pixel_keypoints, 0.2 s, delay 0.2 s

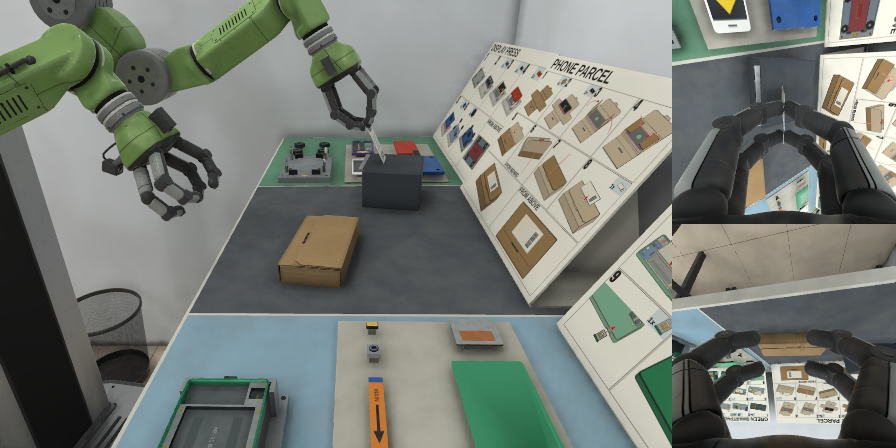R -200 -33 667, 62 75 23, 18 -42 89, 42, tips 19 -29 130, 18 29 131, -18 29 130, -18 -29 130. L 55 -196 852, 51 82 28, 84 -40 -37, 0, tips 19 6 145, 18 -6 144, -18 -6 145, -18 6 145. Base. Camera 1160, -2 -91 -42

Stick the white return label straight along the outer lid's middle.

R308371500357477503374455497t500500500i500500500m500500500r500500500 L493253423529341449519350442t500491495i500510495m500510496r500488494 B500500500
